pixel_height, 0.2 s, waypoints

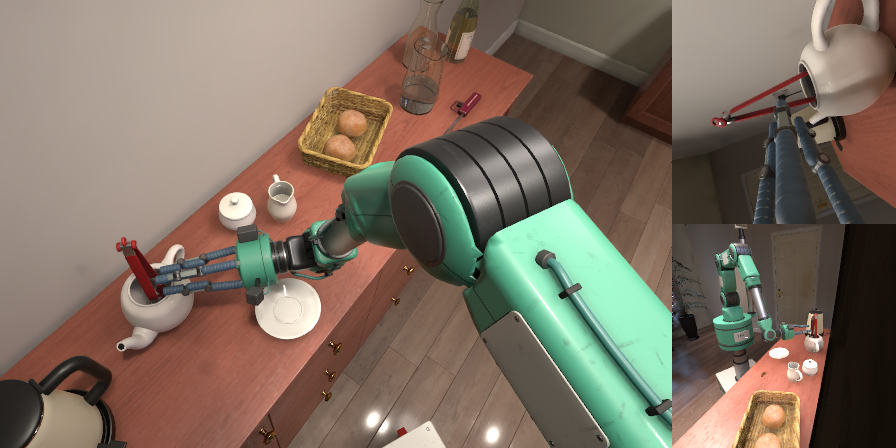R -269 759 372, -97 7 -22, -2 91 41, 30. Camera 930, 5 83 56, 100 -6 0

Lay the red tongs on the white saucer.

R163279170
